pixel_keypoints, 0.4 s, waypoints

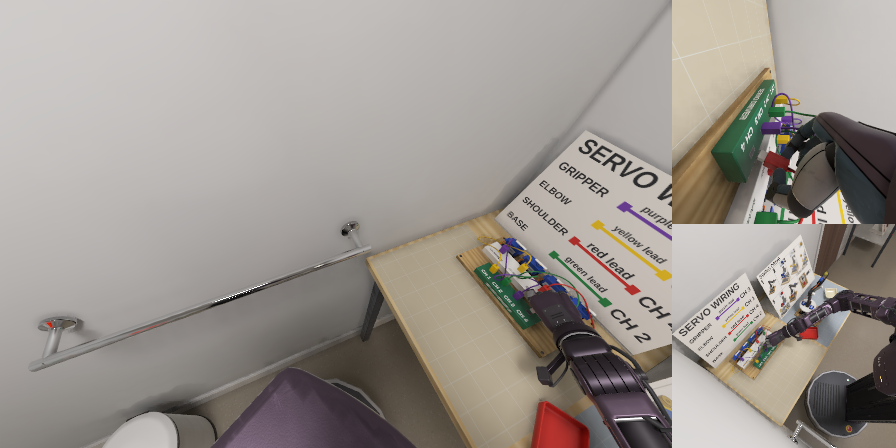R 467 184 558, 60 15 78, -36 -83 43, 4, tips 15 27 91, 15 49 92, 5 38 55, -8 35 49, -18 35 44. Base. Camera 1431, 0 -63 -78

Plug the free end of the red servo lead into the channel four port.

R704632510705628508699618504t500504499i501496498m500500499r500500500l500500499
